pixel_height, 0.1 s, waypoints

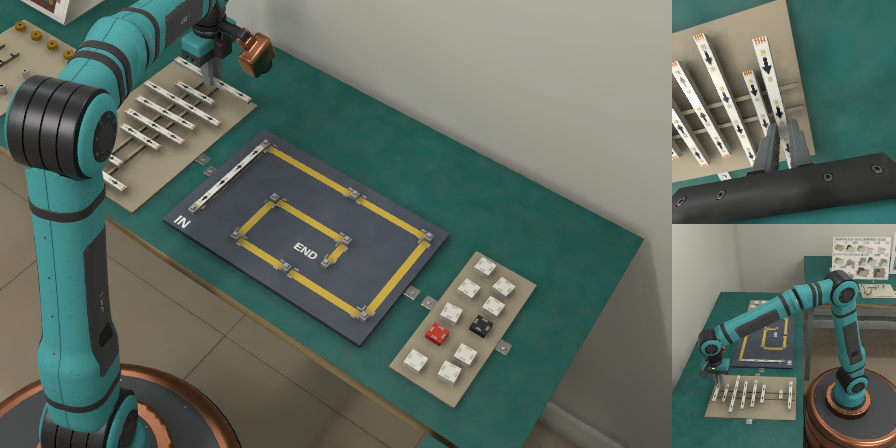R -180 1126 1282, 0 100 0, 59 0 81, 13. Camera 1179, 5 78 63, 100 -7 0

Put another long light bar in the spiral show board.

R230087064499499500487
